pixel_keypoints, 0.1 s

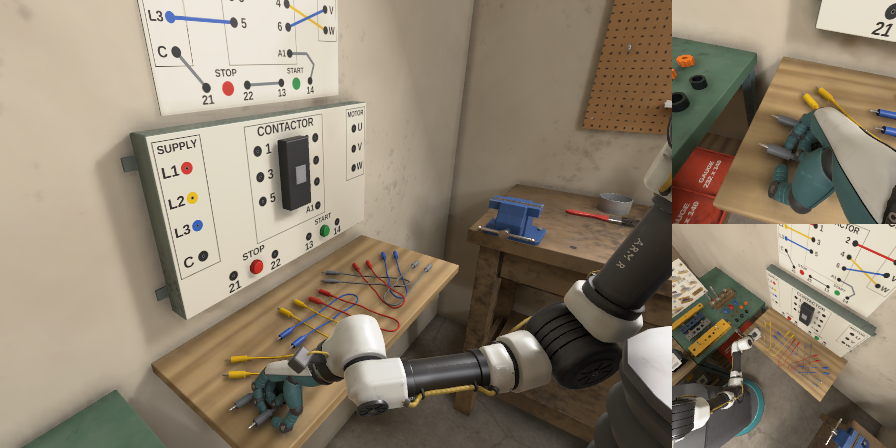R -115 334 613, -34 94 3, -72 -28 63, 10, tips 18 29 106, 18 66 108, 6 43 74, -10 40 66, -22 39 59. Base. Camera 549, -2 -91 -41

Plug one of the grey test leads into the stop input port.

R455695500436801503428787497t500504500i500495500m500500501r500500500l500500500 B500500500
